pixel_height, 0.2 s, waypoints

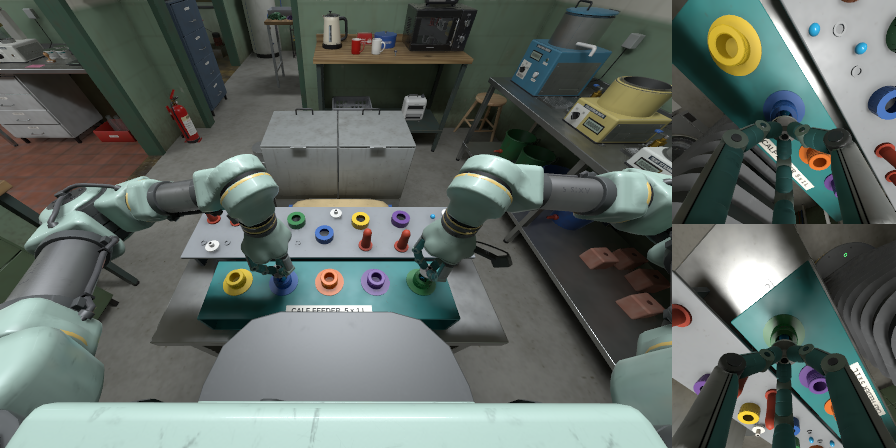R 214 453 249, 0 100 0, -91 0 -41, 7, tips 0 -11 146, 10 6 146, -10 6 146. L -133 453 249, 0 100 -1, 9 1 100, 8, tips 0 12 146, 10 -5 146, -11 -6 146. Base. Head 0 50. Camera 618, 0 77 64, 100 0 0

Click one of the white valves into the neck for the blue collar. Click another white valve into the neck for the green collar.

R426271140499499500493t500515491i480488486m520488486 L279272139500500500492t500488493i485508490m515511490 B501501500
